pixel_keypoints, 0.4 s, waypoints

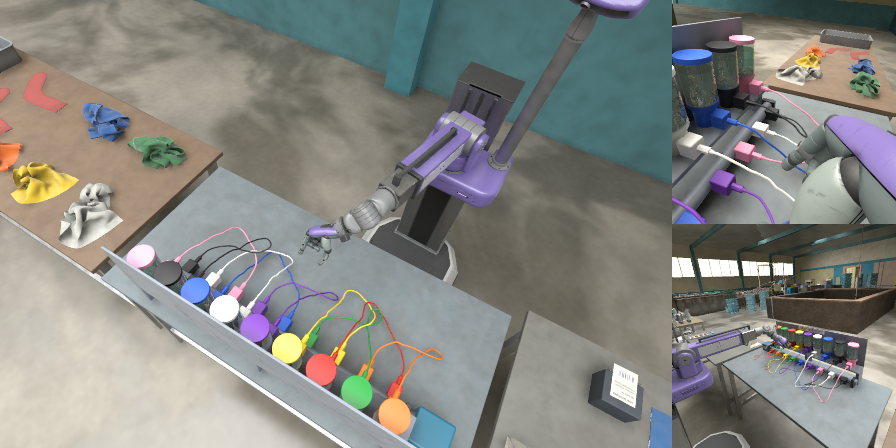R -80 101 1168, -32 85 42, -87 -44 22, 32, tips 15 13 122, 15 83 123, 6 36 87, -9 31 79, -18 32 70. Base. Camera 1309, 6 -56 -83

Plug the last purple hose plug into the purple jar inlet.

done
